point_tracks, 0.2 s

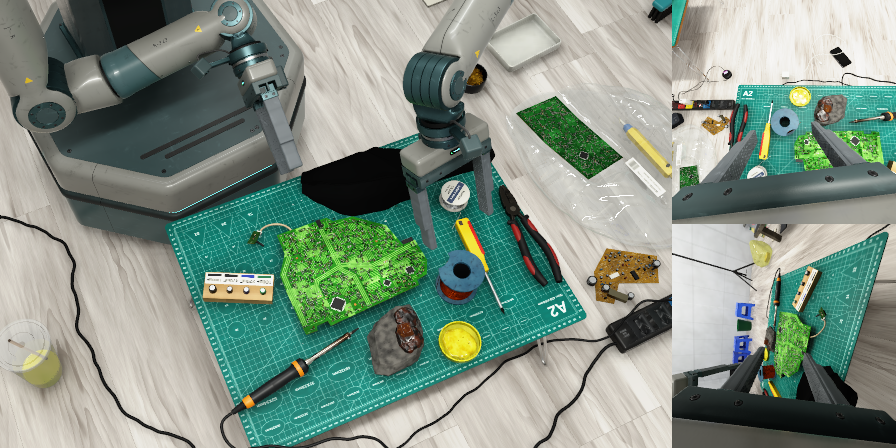R -78 -100 1398, 35 93 5, -22 3 97, 71. L 189 -2 1301, 21 74 63, -83 48 -28, 100. Base. Camera 1584, 2 -48 -88
0: (262.5, 95.4, 1.392)
1: (292.9, 160.1, 1.354)
2: (283.8, 165.7, 1.442)
10: (446.7, 160.4, 1.225)
11: (426.0, 240.3, 1.284)
12: (486.8, 203.2, 1.318)
base: (0.000, 0.000, 0.000)

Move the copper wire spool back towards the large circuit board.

done
